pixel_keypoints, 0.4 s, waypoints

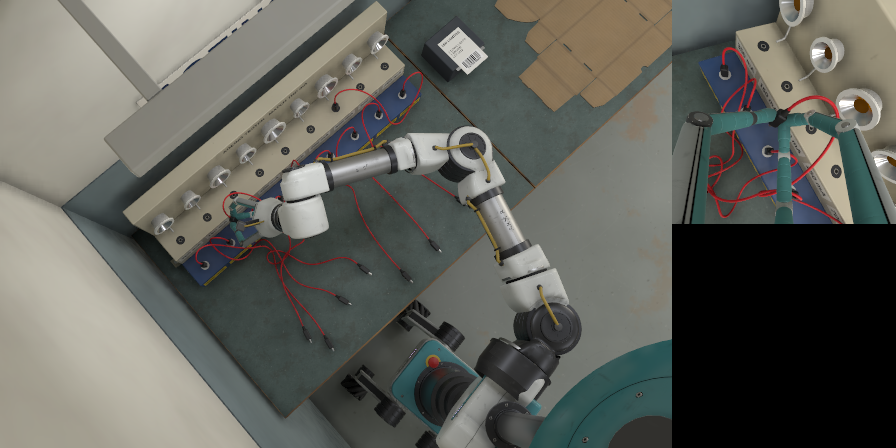R -237 -15 1389, -61 -1 79, 24 -96 17, 3, tips 0 -16 197, 2 3 198, -4 3 199. Base. Camera 1525, 0 -18 -98

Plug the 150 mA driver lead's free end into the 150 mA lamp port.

R406484537364508510375449519t500542480i450469460m554469458 B500500500
